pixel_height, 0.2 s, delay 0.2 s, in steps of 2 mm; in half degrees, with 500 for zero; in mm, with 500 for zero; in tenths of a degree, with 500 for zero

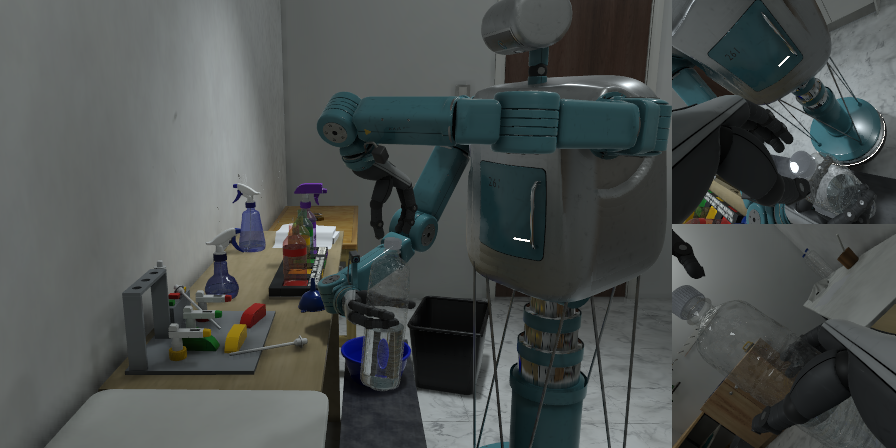R 107 382 1018, 86 -7 -51, -51 -2 -86, 64, tips 14 6 127, 20 93 127, 3 77 126. L 95 229 1022, 0 100 0, -73 0 -69, 44, tips 15 -17 124, 24 -77 125, 7 -76 125. Base. Camera 1225, 0 21 98, 100 2 0

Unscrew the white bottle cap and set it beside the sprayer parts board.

R398306425493501493485t503512501i500495501m500495499 L386222502499500501501t500500500i500500500m500500500 B500500500
